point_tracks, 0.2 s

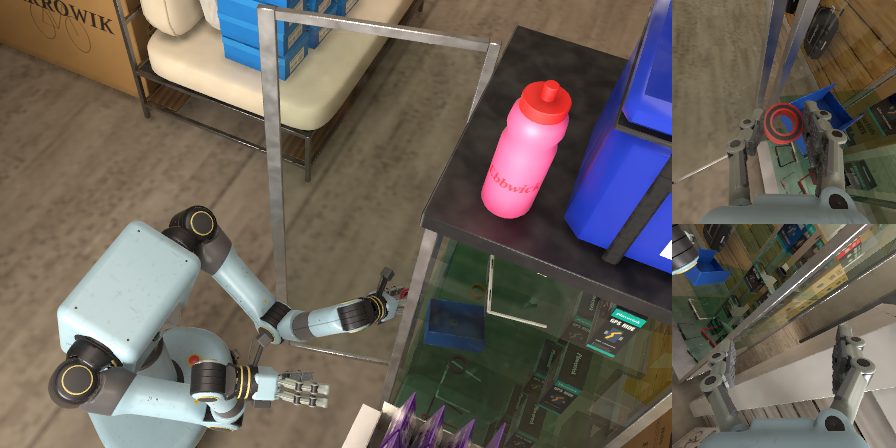R -32 332 1333, 95 12 30, 29 8 -95, 104. L 192 188 1706, 66 -13 74, 72 42 -56, 45. Camera 1629, 4 -59 -81
0: (262.4, 382.0, 1.297)
1: (311.8, 375.3, 1.393)
2: (328.0, 394.4, 1.274)
10: (380.6, 304.3, 1.617)
11: (417.8, 300.2, 1.688)
12: (398.5, 288.3, 1.725)

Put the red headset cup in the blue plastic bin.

0: (262.4, 382.0, 1.298)
1: (311.8, 375.3, 1.393)
2: (328.0, 394.4, 1.274)
10: (390.7, 309.2, 1.626)
11: (426.3, 304.7, 1.698)
12: (409.8, 294.2, 1.730)
